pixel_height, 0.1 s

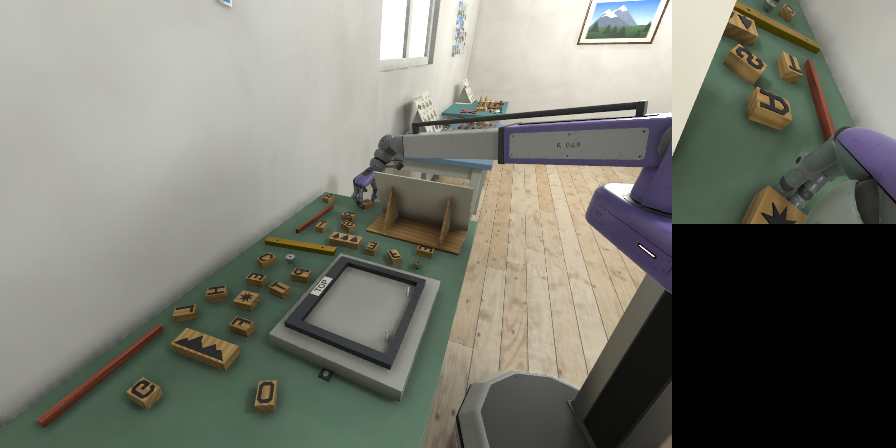R 109 515 1118, 0 100 0, -87 0 -50, 42, tips 15 16 122, 24 72 123, 6 73 123, -9 31 78, -18 32 70. Base. Camera 536, 0 48 88, 100 1 0

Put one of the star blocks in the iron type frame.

R364199032500500500484t501519495i499492498m500491497r500499497l502499496
